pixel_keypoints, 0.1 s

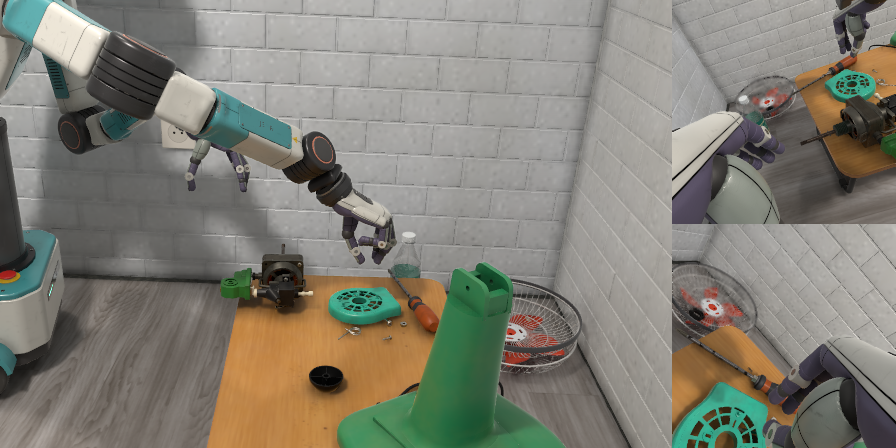R 59 57 1261, 2 93 36, 99 -7 13, 13, tips 15 33 122, 24 62 123, 6 62 122, -9 31 78, -18 32 70. L -239 -79 1428, -3 100 6, -99 -2 -17, 88, tips 15 4 122, 21 -98 120, 4 -99 123, -13 -100 119, -28 -98 101. Camera 951, 4 -91 -41

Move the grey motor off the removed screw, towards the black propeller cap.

R531451500523547500540545500t500500500i500500500m500500500r500500499l500500500 L378348508350435510403437511i500500500m500500500r501499500l500500500
